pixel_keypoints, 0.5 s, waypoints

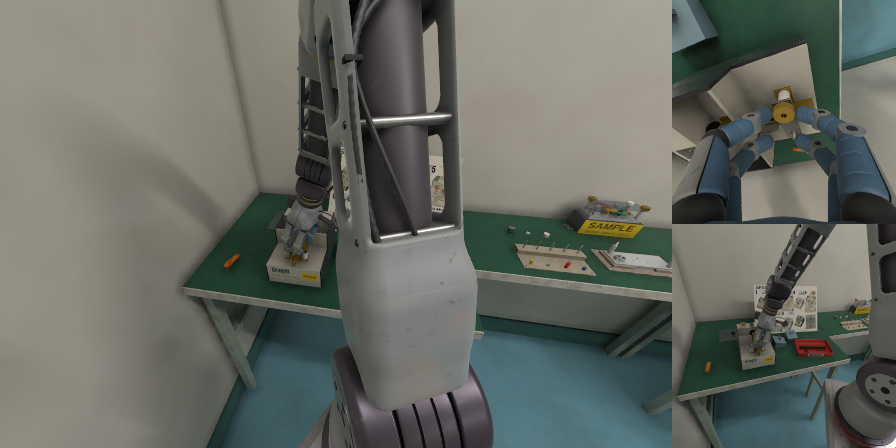R -102 49 703, -26 69 68, -44 54 -72, 25, tips 18 -20 147, 18 21 146, -18 21 146, -18 -21 146. Base. Head -50 37. Camera 1388, 0 -80 -60

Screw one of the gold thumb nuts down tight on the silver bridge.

R469480496467521493460527518t501510497i500488497m500488497r500512497 B500500500
